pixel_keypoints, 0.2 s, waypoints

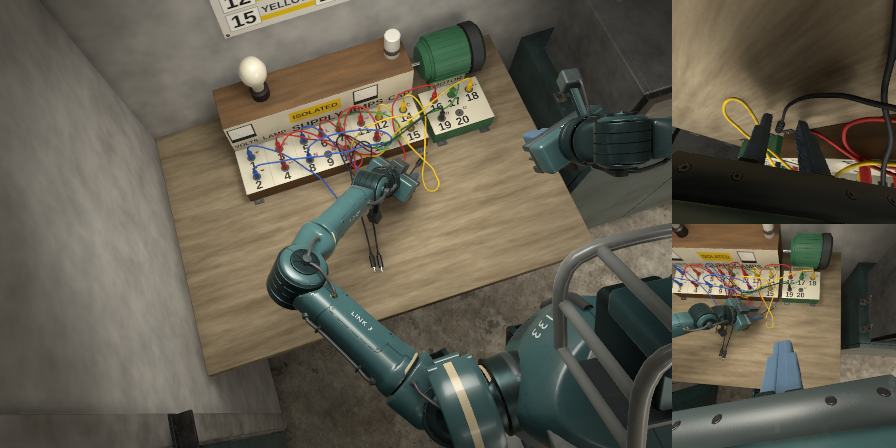R 317 -138 864, -17 -17 97, 83 -55 5, 0. L 168 -120 1265, 48 -22 85, -77 -58 28, 28. Base. Camera 2051, -8 -33 -94

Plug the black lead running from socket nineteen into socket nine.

R739373500 L550434503563415502576430504 B500500500
